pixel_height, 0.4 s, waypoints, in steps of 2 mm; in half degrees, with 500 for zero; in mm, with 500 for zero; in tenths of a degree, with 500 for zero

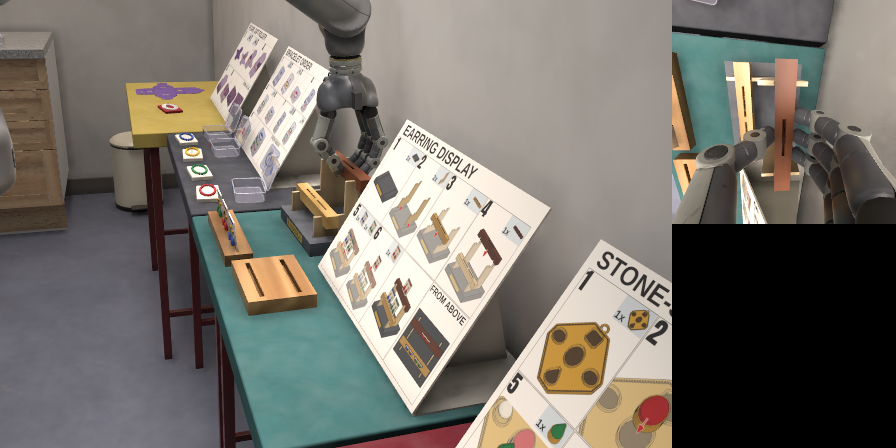R 39 395 1259, 7 100 3, 94 -8 32, 19, tips 0 -23 176, 30 19 179, 0 20 178, -30 20 178. Base. Camera 1338, 1 38 92, 100 -4 0

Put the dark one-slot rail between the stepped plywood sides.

R348162471500500500510t500495500i500506500m500506500r500505500
